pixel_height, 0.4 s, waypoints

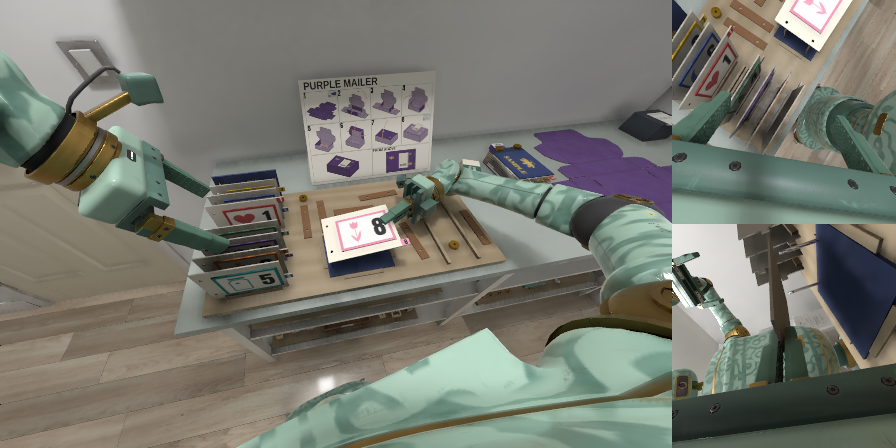R 114 395 326, -81 13 -57, 14 99 2, 4. L -183 239 211, 40 88 24, 51 0 -86, 110. Base. Head -21 51. Camera 506, 0 78 63, 100 0 0

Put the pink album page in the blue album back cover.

R383225091500499497496 L206213266 B500500500
